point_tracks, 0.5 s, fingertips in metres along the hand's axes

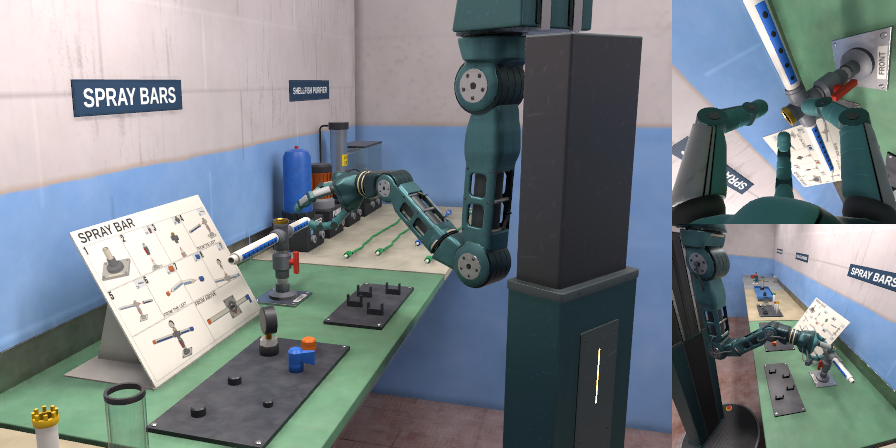R -68 -31 1632, -84 42 33, 3 65 -76, 46, tips 0 -31 152, 28 16 152, -27 16 152. Base. Camera 504, -1 -98 -20
0: (349.3, 187.6, 1.593)
1: (306.2, 201.2, 1.657)
2: (306.1, 218.9, 1.607)
3 thumb: (0.000, -0.031, 0.152)
4 index: (0.028, 0.016, 0.152)
5 middle: (-0.027, 0.016, 0.152)
base: (0.000, 0.000, 0.000)

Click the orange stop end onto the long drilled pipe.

0: (326.5, 185.8, 1.493)
1: (285.6, 214.5, 1.548)
2: (291.9, 231.2, 1.499)
3 thumb: (0.000, -0.030, 0.153)
4 index: (0.026, 0.015, 0.152)
5 middle: (-0.026, 0.015, 0.153)
base: (0.000, 0.000, -0.001)
